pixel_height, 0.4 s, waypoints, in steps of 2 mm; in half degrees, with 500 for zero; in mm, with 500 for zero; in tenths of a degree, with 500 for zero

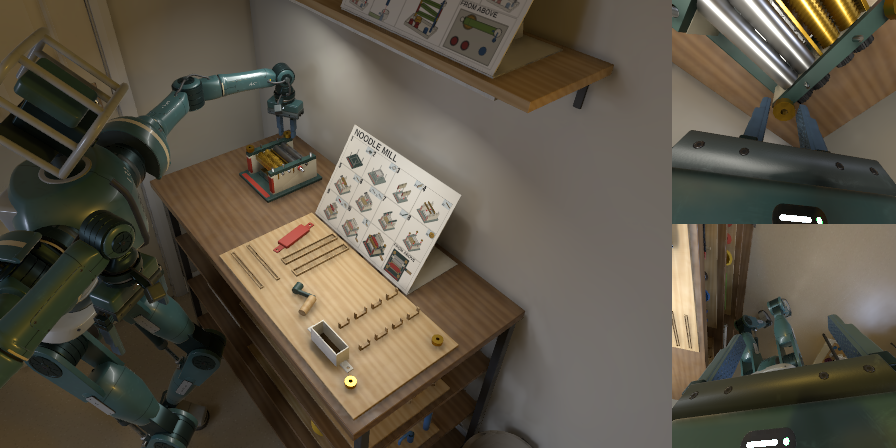R -347 740 593, -1 100 0, -40 0 -92, 110. L -168 938 1558, 0 100 0, -92 0 39, 35. Base. Camera 1854, 0 65 76, 100 0 0

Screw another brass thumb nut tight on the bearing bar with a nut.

L286132458500397500500
